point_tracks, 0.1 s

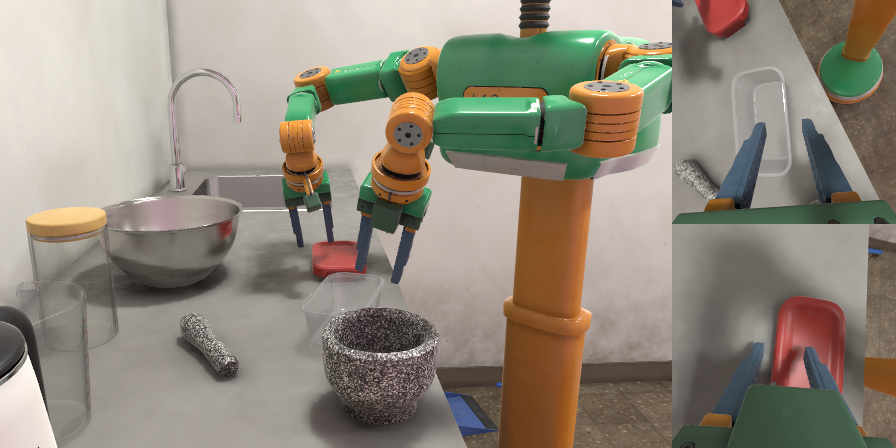R -39 26 1129, 10 74 67, 99 -16 2, 45. L 59 59 817, -11 75 65, 93 31 -21, 40. Camera 378, -1 -97 -26
0: (305.4, 187.2, 1.049)
1: (296.9, 239.6, 1.128)
2: (331.1, 234.1, 1.130)
10: (393.3, 197.5, 0.739)
11: (399.2, 273.8, 0.810)
12: (357.6, 259.2, 0.823)

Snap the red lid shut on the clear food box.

0: (305.1, 187.4, 1.049)
1: (296.6, 239.8, 1.128)
2: (330.9, 234.3, 1.130)
10: (393.2, 197.5, 0.739)
11: (399.2, 273.7, 0.811)
12: (357.6, 259.1, 0.823)
